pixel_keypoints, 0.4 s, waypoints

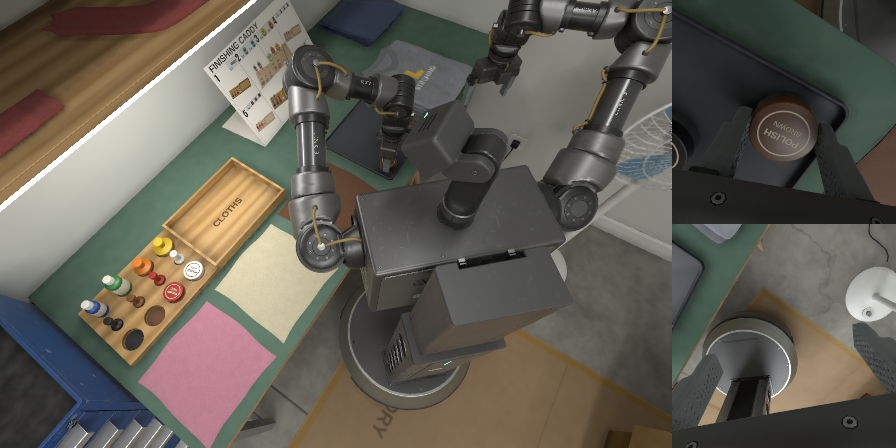R 433 -375 1034, 4 46 89, 96 -25 9, 110. L 170 -202 1135, 4 45 89, -31 85 -42, 53. Base. Camera 958, -4 -45 -89

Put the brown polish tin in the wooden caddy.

R662254500626315500667300500 L555356477549407481553384478
